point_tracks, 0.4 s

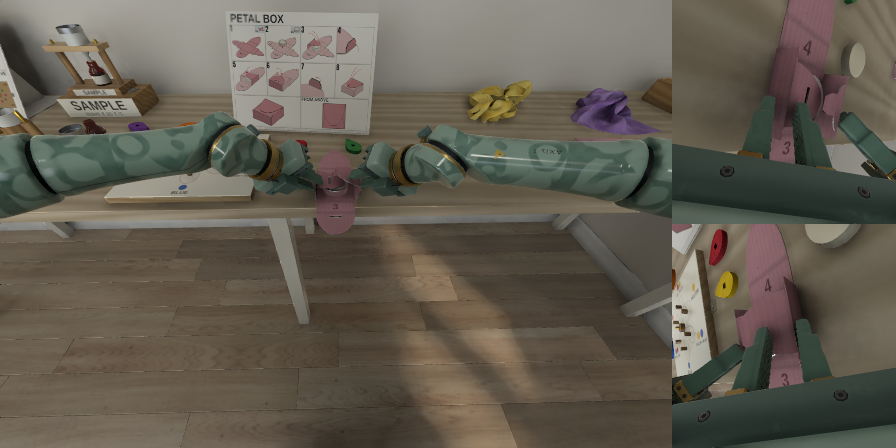R 53 -99 536, -52 -1 86, 78 41 47, 24. L -51 -92 540, 54 13 83, 79 -41 -45, 19. Base. Head -1 48. Camera 378, 0 -67 -75
0: (400.1, 167.6, 0.433)
1: (351.9, 172.5, 0.526)
2: (366.6, 182.6, 0.547)
10: (270.6, 163.7, 0.441)
11: (318.6, 177.1, 0.532)
12: (305.5, 185.7, 0.549)
base: (0.000, 0.000, 0.000)
head: (-0.019, 0.842)

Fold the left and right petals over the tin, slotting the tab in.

0: (396.3, 168.3, 0.434)
1: (348.9, 173.1, 0.527)
2: (363.7, 183.1, 0.548)
10: (270.8, 164.1, 0.442)
11: (318.4, 177.6, 0.533)
12: (305.5, 186.0, 0.550)
head: (-0.017, 0.841)
